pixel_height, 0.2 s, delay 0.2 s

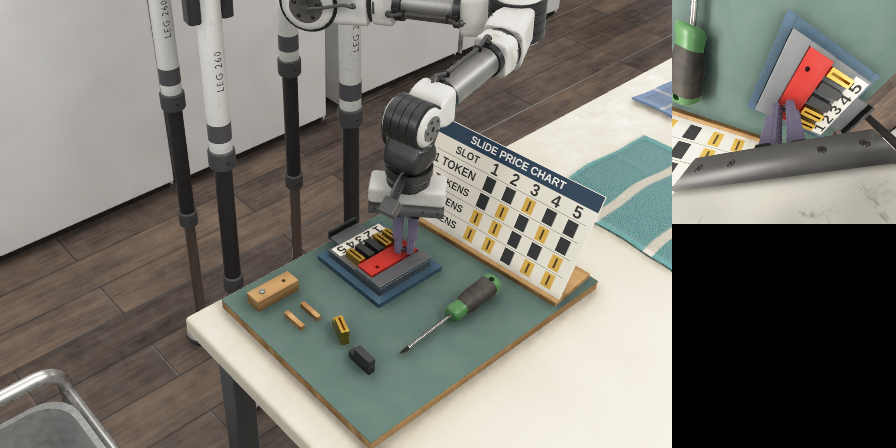R 106 852 1003, 1 100 0, -99 1 15, 8. Camera 915, 0 63 78, 100 0 0

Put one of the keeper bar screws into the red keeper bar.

R403244061501613501492
